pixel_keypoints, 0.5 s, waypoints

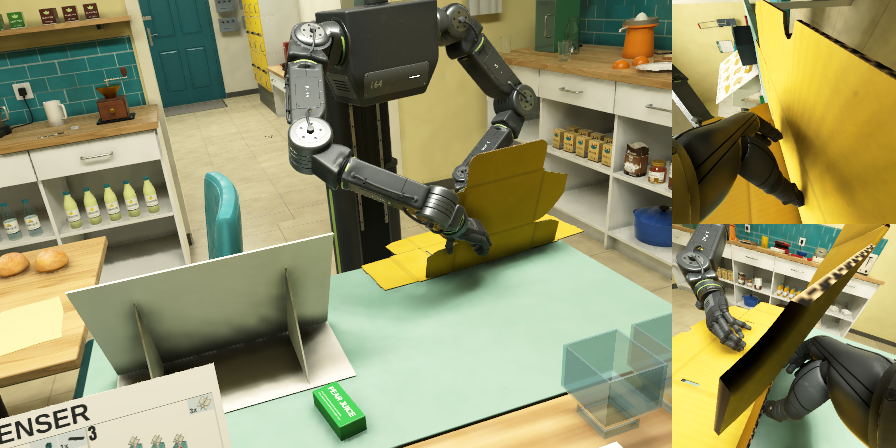R 285 52 1244, -2 65 76, 96 -20 19, 47, tips 12 9 104, 17 69 106, 3 69 105, -11 70 102, -23 71 91. L 364 43 1413, 50 76 -43, 82 -25 51, 73, tips 5 1 105, 12 -83 106, 3 -85 105, -10 -86 102, -23 -84 88. Base. Camera 636, -11 -92 -39

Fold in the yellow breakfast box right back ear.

R624512456608548483643545459t500495500i501505500m500505500r500505500l501505500 L613474500654518503628534500t508504500i505499500m500501500r500501500l500499499
